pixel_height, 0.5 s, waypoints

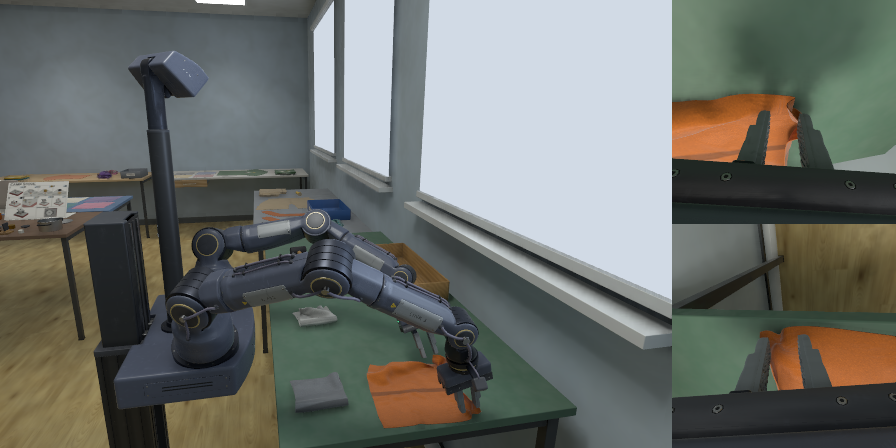R 309 643 815, 23 96 15, -95 25 -19, 26. L 266 645 1039, 31 88 -35, 95 -25 19, 26. Base. Camera 688, 0 25 97, 100 0 0

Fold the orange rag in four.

R467397062 L426344058500500500500 B500500500
